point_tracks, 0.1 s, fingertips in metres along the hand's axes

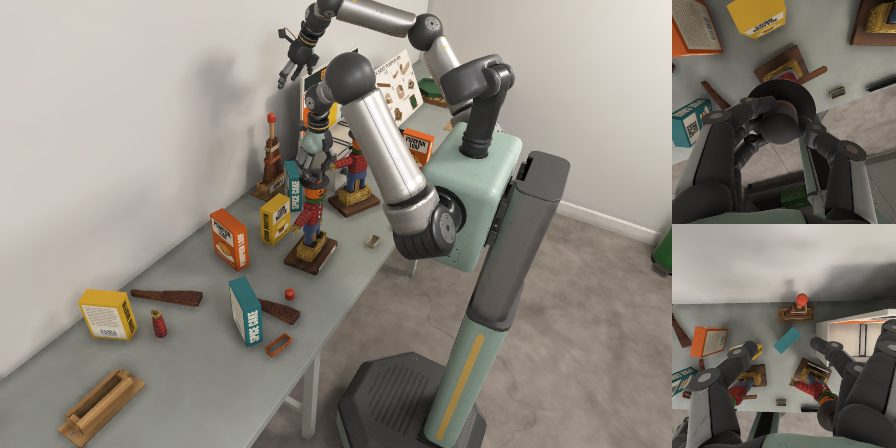R -155 -466 1514, -44 57 69, 44 -53 72, 62, tips 0 -41 145, 23 102 129, 0 39 147, -23 102 129. L -59 -151 1386, -6 77 64, 84 -30 45, 35, tips 0 22 143, 23 -17 144, 0 -30 147, -23 -19 145. Base. Camera 1095, 6 -77 -63
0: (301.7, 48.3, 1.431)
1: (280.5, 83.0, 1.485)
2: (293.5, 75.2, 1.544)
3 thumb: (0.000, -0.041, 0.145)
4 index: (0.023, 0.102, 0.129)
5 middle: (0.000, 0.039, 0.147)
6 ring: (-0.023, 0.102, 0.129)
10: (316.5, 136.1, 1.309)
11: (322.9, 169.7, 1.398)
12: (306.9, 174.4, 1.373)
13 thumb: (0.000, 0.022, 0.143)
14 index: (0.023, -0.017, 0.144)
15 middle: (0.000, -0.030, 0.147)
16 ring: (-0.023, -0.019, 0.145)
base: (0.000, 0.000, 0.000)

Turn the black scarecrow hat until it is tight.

0: (301.3, 48.4, 1.432)
1: (280.1, 83.2, 1.485)
2: (293.1, 75.3, 1.544)
6 ring: (-0.023, 0.102, 0.130)
10: (315.8, 137.9, 1.311)
11: (321.1, 173.9, 1.388)
12: (307.5, 173.7, 1.385)
13 thumb: (0.000, 0.013, 0.140)
14 index: (0.023, -0.015, 0.143)
15 middle: (0.000, -0.021, 0.145)
16 ring: (-0.023, -0.016, 0.144)
